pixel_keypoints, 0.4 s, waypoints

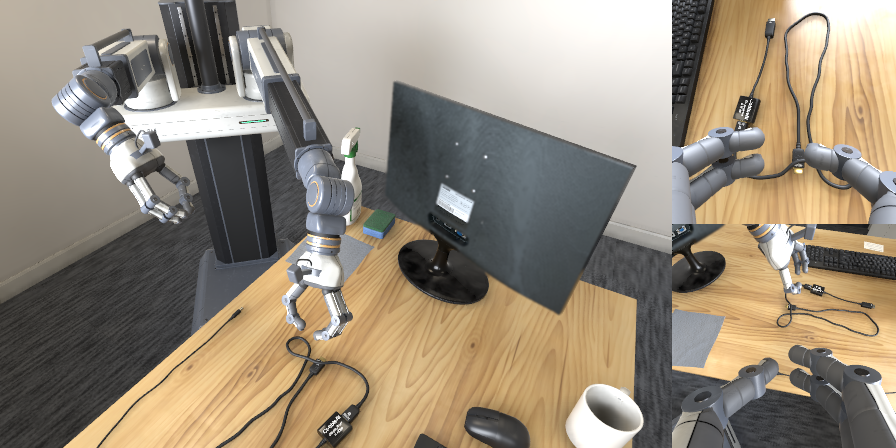R -285 -26 706, 62 76 21, -35 50 -79, 9, tips 0 -13 146, 12 12 147, -12 12 147. L -44 194 672, -14 99 8, -81 -16 56, 30, tips 0 24 129, 12 -23 131, -12 -23 131. Camera 680, -1 -81 -59

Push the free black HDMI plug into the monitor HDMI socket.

R303410519353481507339494506t500500500i500501499m500501499 L483563500464656498484668502i500499500m500499500
